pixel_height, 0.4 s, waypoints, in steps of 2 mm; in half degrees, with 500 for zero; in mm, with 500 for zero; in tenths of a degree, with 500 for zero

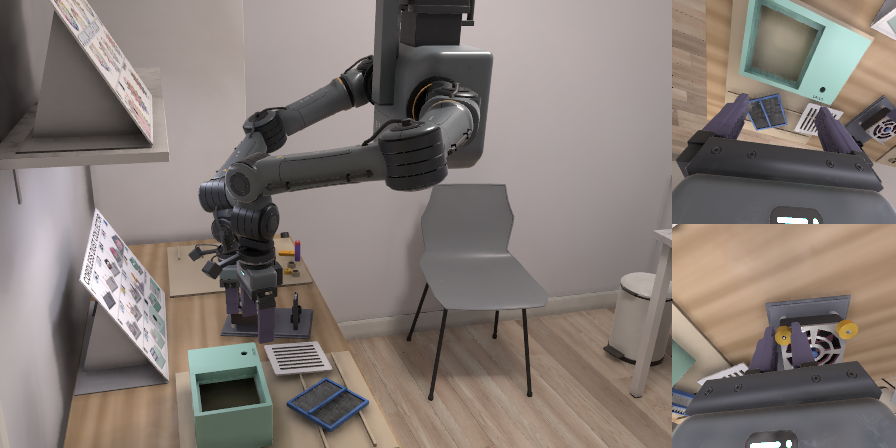R -234 761 1384, 0 100 0, -6 0 100, 23. L -133 615 1055, 0 100 0, -41 0 91, 94. Base. Camera 1653, 1 36 93, 100 -2 0

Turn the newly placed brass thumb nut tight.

R232304447500603500493 L256321519 B500500500
